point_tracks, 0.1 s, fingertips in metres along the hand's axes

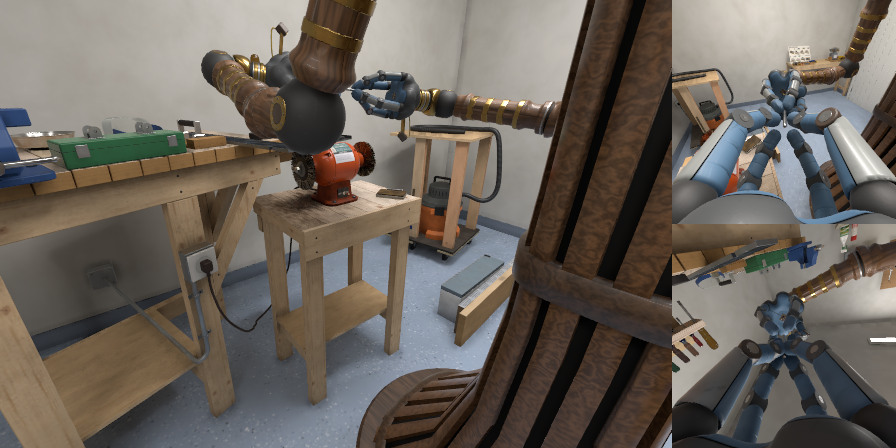R 62 -362 848, -94 0 -33, 26 -62 -74, 0, tips 0 -9 179, 10 0 179, 0 11 179, -10 0 180. L -7 -362 826, 95 0 32, 30 -39 -87, 20, tips 0 20 179, 20 0 179, 0 -20 179, -20 0 179. Base. Camera 1123, -1 -92 -39
0: (396.5, 96.0, 0.887)
1: (356.5, 93.5, 0.856)
2: (358.8, 86.5, 0.841)
3 thumb: (0.000, -0.009, 0.179)
4 index: (0.010, 0.000, 0.179)
5 middle: (0.000, 0.011, 0.179)
6 ring: (-0.010, 0.000, 0.180)
10: (287.3, 79.5, 0.787)
11: (334.6, 80.6, 0.809)
12: (330.1, 92.2, 0.844)
13 thumb: (0.000, 0.020, 0.179)
14 index: (0.020, 0.000, 0.179)
15 middle: (0.000, -0.020, 0.179)
16 ring: (-0.020, 0.000, 0.179)
base: (0.000, 0.000, 0.000)

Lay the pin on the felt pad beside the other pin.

0: (400.6, 95.7, 0.891)
1: (361.0, 93.3, 0.860)
2: (363.3, 86.4, 0.845)
3 thumb: (0.001, 0.003, 0.171)
4 index: (-0.010, 0.000, 0.167)
5 middle: (0.000, -0.006, 0.169)
6 ring: (0.010, -0.001, 0.168)
10: (277.6, 77.3, 0.780)
11: (325.7, 78.8, 0.801)
12: (321.5, 90.7, 0.836)
